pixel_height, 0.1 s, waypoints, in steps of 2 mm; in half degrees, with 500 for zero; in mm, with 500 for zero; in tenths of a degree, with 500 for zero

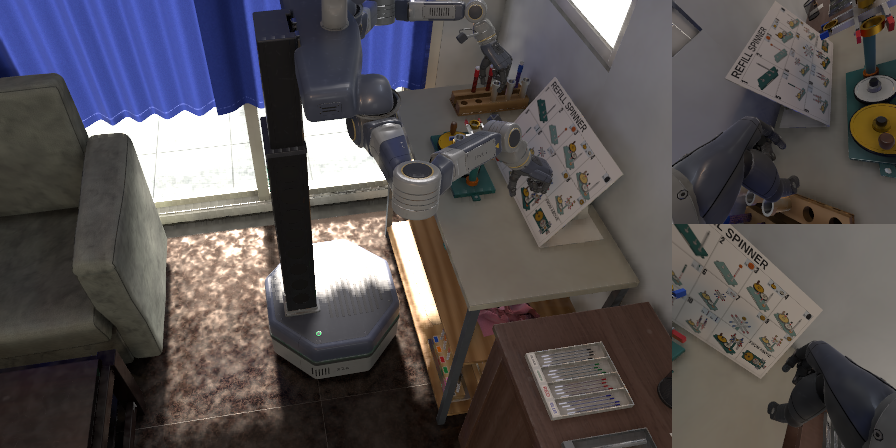R 464 1046 1025, 0 100 0, 99 0 17, 33, tips 15 14 124, 15 79 125, 7 44 74, -10 40 66, -22 40 59. L 484 1107 1559, 0 100 -1, -71 0 70, 29, tips 14 -17 124, 15 -77 126, 6 -43 74, -10 -40 66, -22 -39 60. Base. Camera 2069, -1 75 66, 100 2 0

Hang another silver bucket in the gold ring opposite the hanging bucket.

R525189511501499500499t500500500i500500500m500500500r500500499l500500500 L494080474500504499499t500500500i500500500m500500500r500500499l500499499 B500500500
